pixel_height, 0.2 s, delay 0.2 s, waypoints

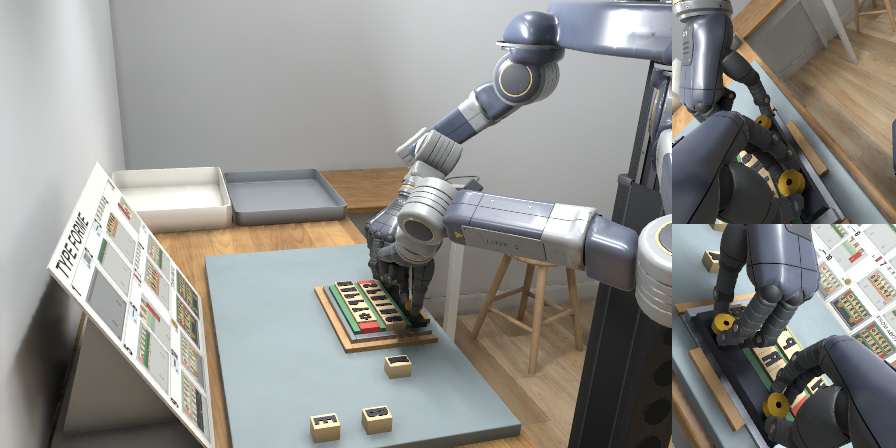R 110 453 971, -5 100 -5, -72 -7 -69, 16, tips 14 30 124, 23 63 125, 7 61 125, -10 43 56, -22 42 51. L 135 454 873, 2 100 6, 10 6 -99, 16, tips 15 -29 124, 24 -61 126, 6 -60 125, -10 -43 56, -22 -42 51. Base. Camera 518, 1 35 94, 100 -3 0

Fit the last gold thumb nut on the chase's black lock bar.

R391275064501581501485t503517495i498491497m499491496r500500500l501499501 L413303062502602500485t503482494i497516494m500505498r500500500l500500500 B501500500
